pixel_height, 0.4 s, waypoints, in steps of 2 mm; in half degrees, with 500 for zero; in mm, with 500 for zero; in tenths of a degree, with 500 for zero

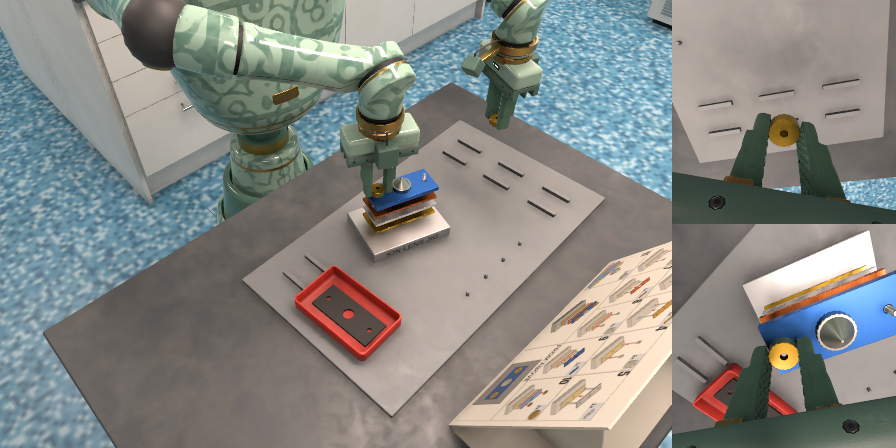R 52 653 669, 0 100 0, 97 0 26, 23. L 263 618 798, 1 100 0, -36 0 93, 23. Base. Camera 1668, -2 74 67, 100 2 0

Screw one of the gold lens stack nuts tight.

R377185508500460500515 L497116525500500500495 B500500500
